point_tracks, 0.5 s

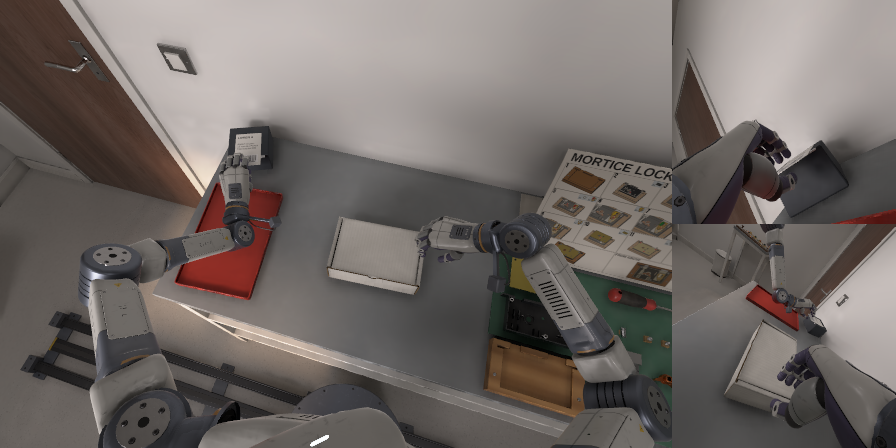R 223 71 852, -10 41 91, -92 -39 8, 27, tips 15 26 124, 21 68 125, 4 68 125, -13 68 121, -27 70 109. L -253 -164 1054, -3 -56 83, 6 83 56, 22, tips 15 -29 124, 21 -65 125, 4 -65 125, -12 -67 122, -28 -69 110. Base. Camera 946, -4 -44 -90
0: (452.0, 234.1, 0.743)
1: (441.7, 258.0, 0.850)
2: (422.3, 249.8, 0.854)
3: (0.015, 0.026, 0.124)
4: (0.021, 0.068, 0.125)
5: (0.004, 0.068, 0.125)
6: (-0.013, 0.068, 0.121)
7: (-0.027, 0.070, 0.109)
10: (238.2, 185.3, 0.954)
11: (247.4, 171.8, 1.065)
12: (244.6, 158.4, 1.042)
13: (0.015, -0.029, 0.124)
14: (0.021, -0.065, 0.125)
15: (0.004, -0.065, 0.125)
16: (-0.012, -0.067, 0.122)
17: (-0.028, -0.069, 0.110)
base: (0.000, 0.000, 0.000)

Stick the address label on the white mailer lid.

0: (452.0, 234.1, 0.743)
1: (441.6, 257.9, 0.850)
2: (422.3, 249.7, 0.854)
4: (0.021, 0.068, 0.126)
5: (0.004, 0.069, 0.124)
10: (238.3, 181.7, 0.960)
11: (247.0, 166.0, 1.067)
12: (245.3, 158.0, 1.053)
13: (0.015, -0.037, 0.124)
14: (0.021, -0.056, 0.125)
15: (0.004, -0.056, 0.125)
16: (-0.012, -0.057, 0.122)
17: (-0.028, -0.057, 0.109)
